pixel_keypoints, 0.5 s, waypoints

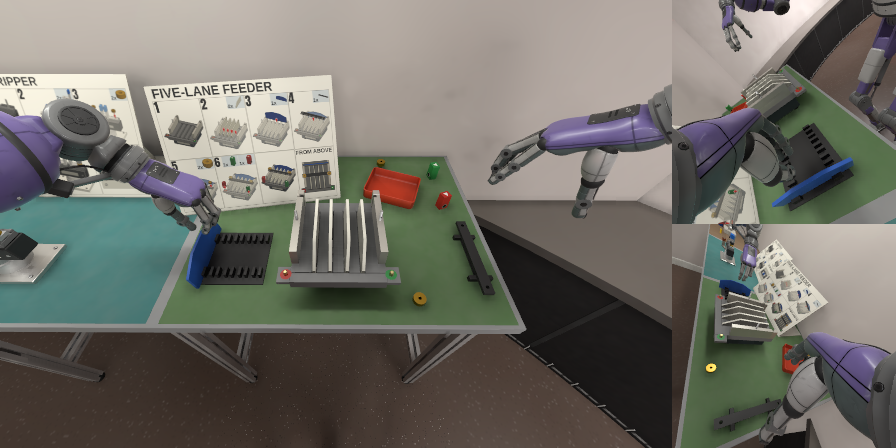R 303 -48 389, 0 64 77, -76 -50 41, 96, tips 15 -12 123, 21 106 124, 4 106 125, -13 107 122. L -274 3 511, 0 64 76, -100 0 0, 14, tips 15 -32 124, 24 -61 125, 6 -62 125, -10 -40 66. Base. Head 0 50. Camera 503, 0 -64 -76

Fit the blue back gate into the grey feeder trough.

R759338501 L329446534348512528368512528t500500500i500501500r500500500
